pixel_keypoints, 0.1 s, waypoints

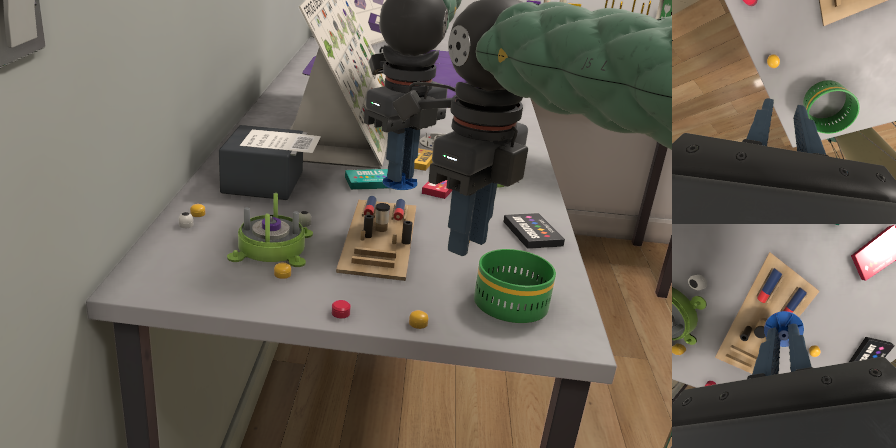R 92 -76 1025, -4 89 45, 79 -25 57, 13. L 143 14 782, -4 89 45, 66 -31 68, 27. Camera 474, 4 -89 -45

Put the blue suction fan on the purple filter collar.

R551293486540420490551416483 L646359500642507500618527500
